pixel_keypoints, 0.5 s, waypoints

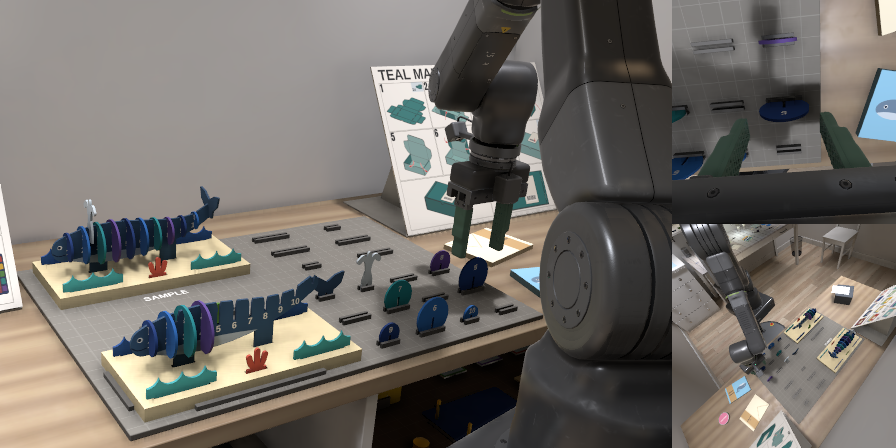R 203 29 1133, -9 93 35, 82 -13 56, 64. Base. Camera 487, 9 -93 -35

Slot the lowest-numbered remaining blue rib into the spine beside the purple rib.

R649456514 B500500500
